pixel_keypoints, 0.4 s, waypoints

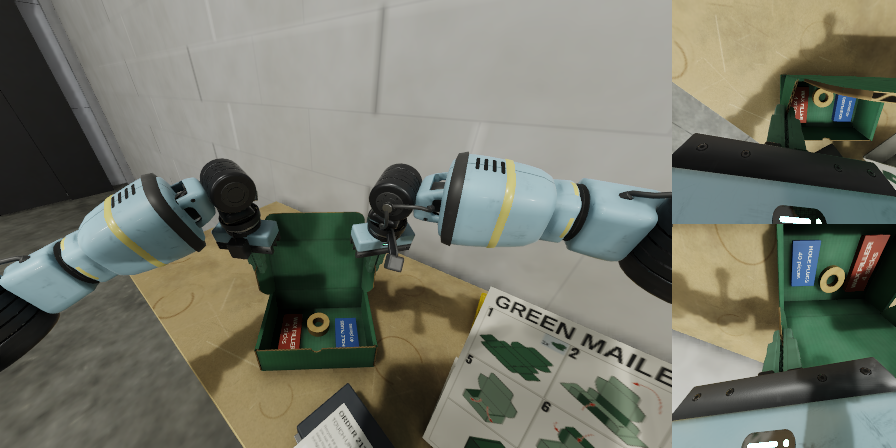R 81 93 516, -7 69 72, -97 13 -21, 2. L -168 94 510, 3 75 66, 99 8 -14, 2. Base. Camera 1326, 0 -86 -52

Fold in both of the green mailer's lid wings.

R539555423535584468527584477 L413547417432584475425585467 B500500500
